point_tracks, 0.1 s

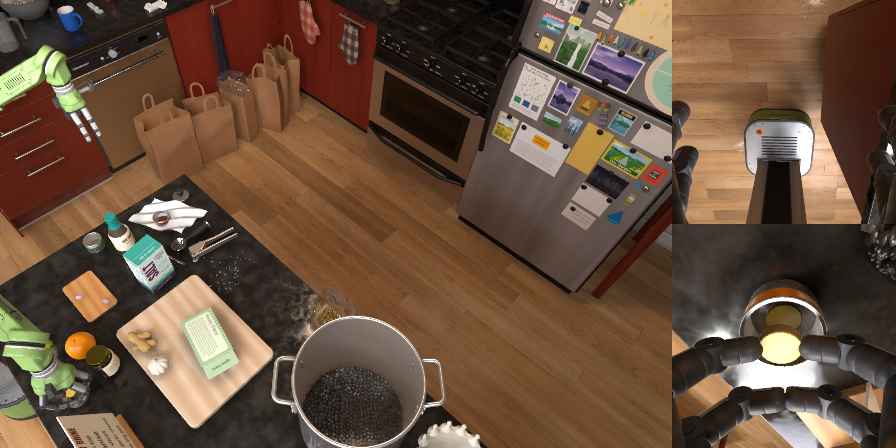R -696 464 1240, 5 75 66, 94 -25 22, 21, tips 19 -20 131, 18 17 131, -18 7 127, -18 -6 127. L -873 -340 1627, -2 61 79, 68 59 -43, 126, tips 18 74 147, 18 -74 147, -18 -74 147, -18 74 147. Base. Camera 1324, 2 -61 -79
0: (51.2, 374.4, 1.161)
1: (62.9, 401.7, 1.236)
2: (79.7, 396.4, 1.245)
3: (0.019, -0.020, 0.131)
4: (0.018, 0.017, 0.131)
5: (-0.018, 0.007, 0.127)
6: (-0.018, -0.006, 0.127)
10: (67.9, 96.2, 1.532)
11: (92.6, 135.4, 1.596)
12: (73.5, 114.4, 1.659)
13: (0.018, 0.074, 0.147)
14: (0.018, -0.074, 0.147)
15: (-0.018, -0.074, 0.147)
16: (-0.018, 0.074, 0.147)
base: (0.000, 0.000, 0.000)

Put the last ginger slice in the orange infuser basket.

0: (51.3, 374.2, 1.161)
1: (66.0, 400.6, 1.237)
2: (77.0, 397.1, 1.243)
3: (0.019, -0.015, 0.129)
4: (0.018, 0.008, 0.127)
5: (-0.018, 0.006, 0.126)
6: (-0.018, -0.004, 0.126)
10: (67.8, 96.1, 1.532)
11: (92.5, 135.3, 1.596)
12: (73.4, 114.3, 1.659)
